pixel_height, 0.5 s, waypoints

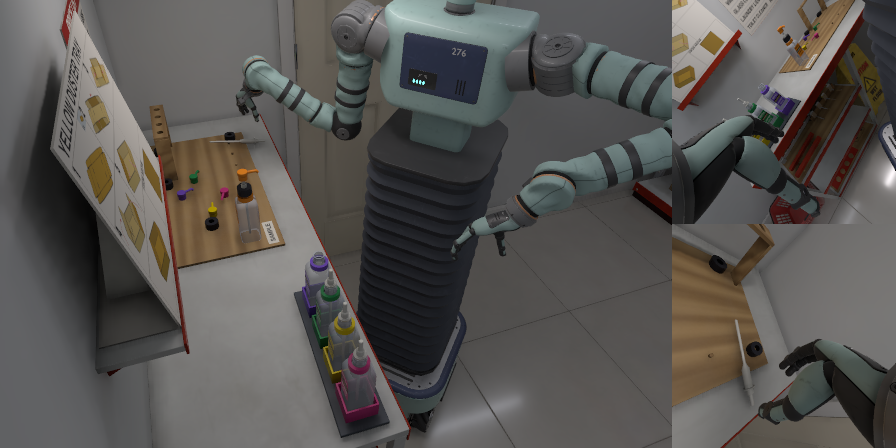R -260 748 1397, 14 98 13, -69 0 73, 50, tips 12 8 105, 18 71 105, 3 71 105. L 303 697 728, 0 100 0, 100 0 4, 81, tips 13 10 103, 18 -89 104, 3 -90 105. Base. Camera 879, 1 65 76, 100 -1 0

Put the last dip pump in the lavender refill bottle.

R259122076489550519501t500500500i500500500m500500500 L478252182 B500500500
